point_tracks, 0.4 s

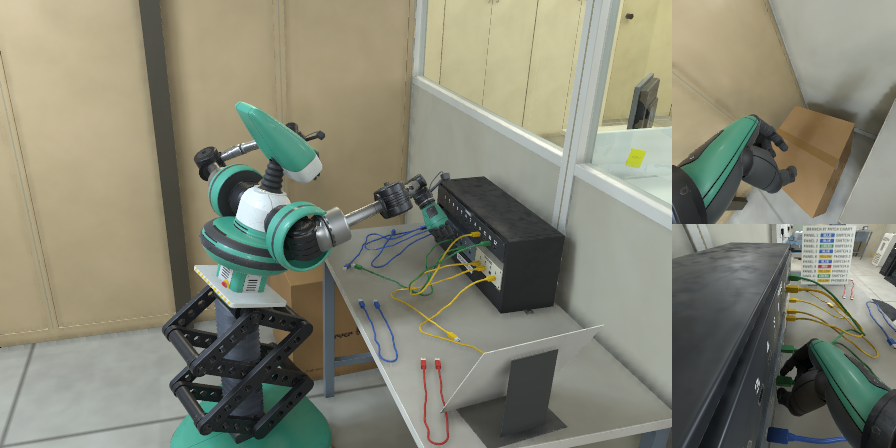R 400 45 2134, 57 72 40, 5 45 -89, 8, tips 8 33 122, 15 67 126, 7 45 65, -10 42 57, -22 41 52. L -76 -189 2407, 21 92 34, -27 39 -88, 14, tips 15 -27 124, 15 -68 126, 6 -43 74, -10 -40 66, -21 -39 59. Base. Camera 1776, 0 -91 -41
0: (434.9, 210.3, 2.087)
1: (451.8, 234.2, 2.147)
2: (453.6, 238.1, 2.122)
3: (0.008, 0.033, 0.122)
4: (0.015, 0.067, 0.126)
5: (0.007, 0.045, 0.065)
6: (-0.010, 0.042, 0.057)
7: (-0.022, 0.041, 0.052)
10: (308.2, 143.7, 2.366)
11: (314.0, 175.2, 2.392)
12: (316.6, 172.3, 2.422)
13: (0.015, -0.027, 0.124)
14: (0.015, -0.068, 0.126)
15: (0.006, -0.043, 0.074)
16: (-0.010, -0.040, 0.066)
17: (-0.021, -0.039, 0.059)
base: (0.000, 0.000, 0.000)

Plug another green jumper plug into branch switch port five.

0: (433.6, 208.6, 2.084)
1: (450.4, 232.4, 2.145)
2: (452.4, 236.6, 2.117)
3: (0.016, 0.028, 0.125)
4: (0.015, 0.066, 0.125)
5: (0.007, 0.043, 0.073)
6: (-0.010, 0.041, 0.065)
7: (-0.021, 0.040, 0.058)
10: (308.3, 143.8, 2.366)
11: (314.0, 175.3, 2.392)
12: (316.6, 172.4, 2.422)
13: (0.015, -0.026, 0.124)
